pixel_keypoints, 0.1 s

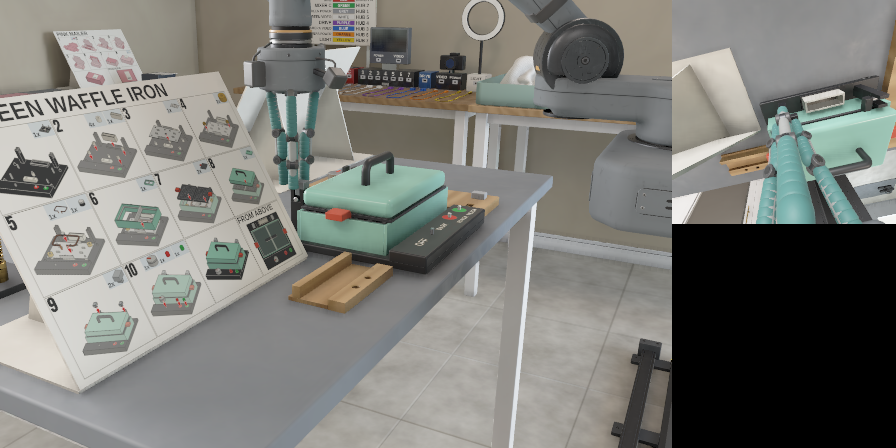R -66 -72 1053, 0 95 30, -2 -30 95, 21. Base. Camera 355, 0 -95 -31

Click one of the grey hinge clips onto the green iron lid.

R456311498457429504458423494 B500500500
